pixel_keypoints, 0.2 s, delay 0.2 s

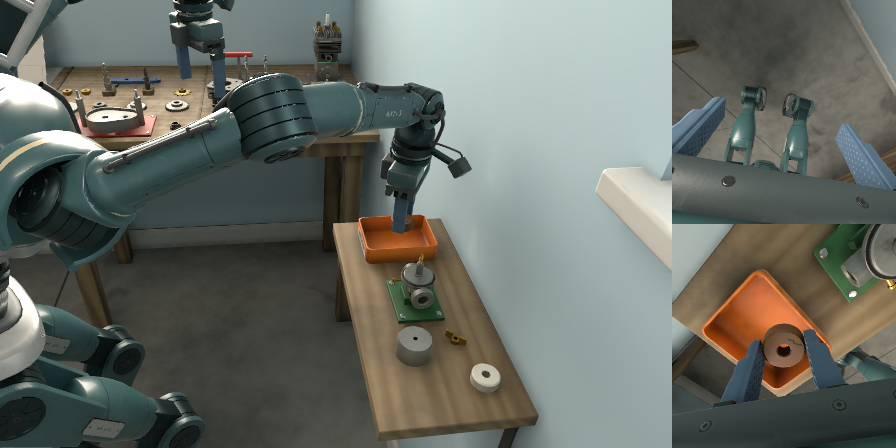R 117 -10 945, -5 81 58, -37 52 -77, 39. L -260 -278 1051, -4 81 59, 69 44 -57, 110. Base. Camera 622, 4 -81 -59

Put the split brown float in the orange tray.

R569406531566482527557505533 L359191500 B500500500
